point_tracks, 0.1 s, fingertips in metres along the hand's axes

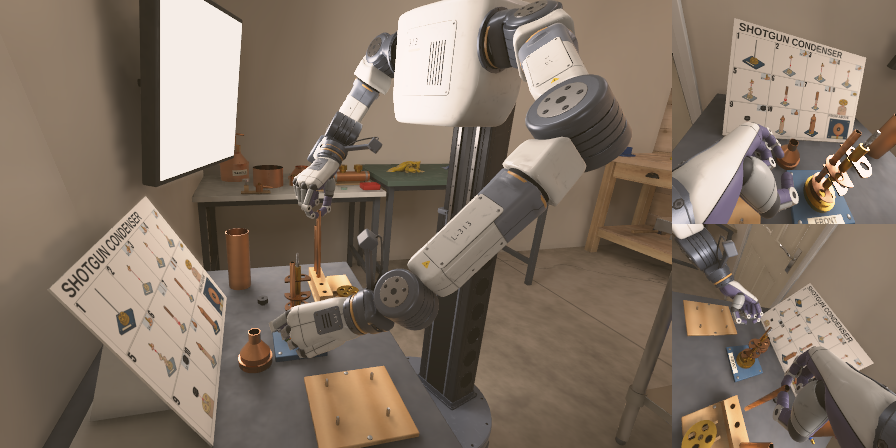R -44 -11 829, -6 96 26, -59 18 -79, 0, tips 18 35 106, 19 55 108, 6 44 63, -10 42 56, -22 41 51. L -65 176 640, -32 38 87, 92 -10 38, 11, tips 18 -28 107, 18 -66 108, 6 -43 74, -10 -40 66, -21 -39 59. Base. Camera 464, 3 -95 -31
0: (318.1, 164.6, 0.798)
1: (318.3, 217.2, 0.837)
2: (312.7, 218.7, 0.821)
3 thumb: (0.018, 0.035, 0.106)
4 index: (0.019, 0.055, 0.108)
5 middle: (0.006, 0.044, 0.063)
6 ring: (-0.010, 0.042, 0.056)
7 little: (-0.022, 0.041, 0.051)
10: (316.9, 312.1, 0.536)
11: (306.5, 322.2, 0.646)
12: (289.2, 325.9, 0.634)
13 thumb: (0.018, -0.028, 0.107)
14 index: (0.018, -0.066, 0.108)
15 middle: (0.006, -0.043, 0.074)
16 ring: (-0.010, -0.040, 0.066)
17 little: (-0.021, -0.039, 0.059)
base: (0.000, 0.000, 0.000)

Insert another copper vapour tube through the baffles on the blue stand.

0: (311.4, 156.1, 0.756)
1: (312.0, 212.0, 0.795)
2: (305.9, 213.4, 0.779)
3 thumb: (0.018, 0.041, 0.103)
4 index: (0.021, 0.048, 0.104)
5 middle: (0.006, 0.045, 0.063)
7 little: (-0.021, 0.041, 0.051)
10: (316.8, 312.4, 0.535)
11: (306.4, 322.4, 0.645)
12: (289.0, 326.2, 0.633)
17 little: (-0.021, -0.039, 0.058)
